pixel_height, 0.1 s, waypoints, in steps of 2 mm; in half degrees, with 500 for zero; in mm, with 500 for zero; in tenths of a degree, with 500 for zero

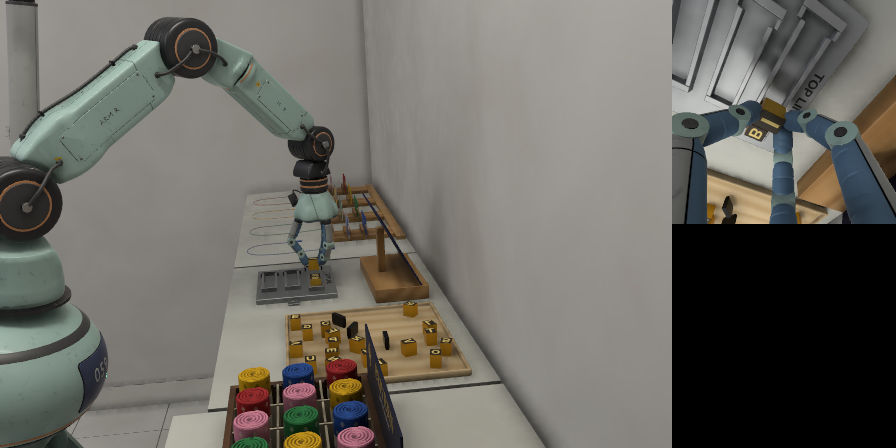R -65 460 1467, 0 100 2, 100 0 9, 14, tips 0 -30 146, 7 3 146, -7 3 146. Base. Camera 1326, -2 25 97, 100 6 0

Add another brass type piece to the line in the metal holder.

R319258432501499500487t500514495i497490496m503491496 B500500500
